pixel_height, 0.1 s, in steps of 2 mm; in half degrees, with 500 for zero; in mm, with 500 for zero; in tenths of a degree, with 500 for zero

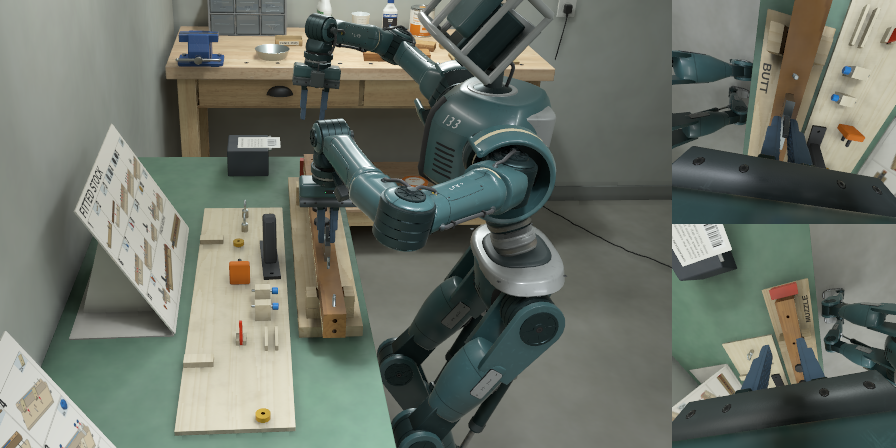R -37 651 1806, -8 99 -10, 99 8 8, 35. L 5 733 1344, -1 100 0, -100 -1 -8, 10. Base. Camera 1733, 1 47 88, 100 -3 0

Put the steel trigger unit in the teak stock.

R312114541 L326236499500500500490 B500500500
